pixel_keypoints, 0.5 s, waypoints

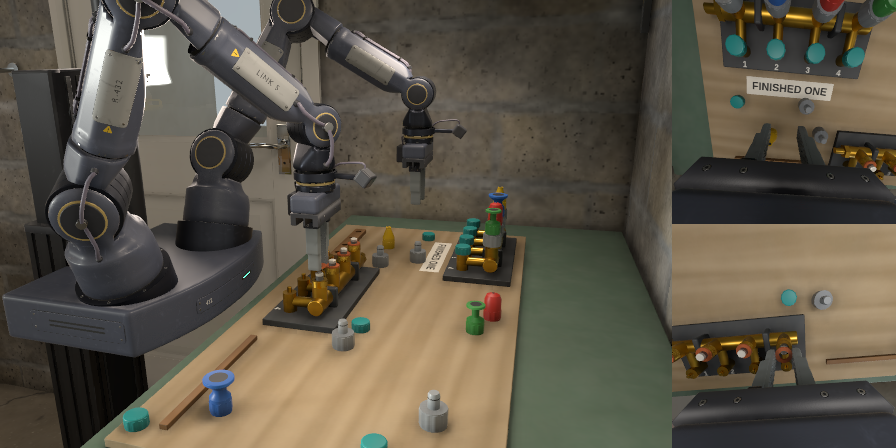R -29 60 981, 2 96 27, -32 27 -91, 23. L 180 -61 1299, 3 96 27, -32 27 -91, 37. Base. Camera 447, -3 -96 -27

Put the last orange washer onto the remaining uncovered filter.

R480465505486563502478574507 L581377500 B500500500
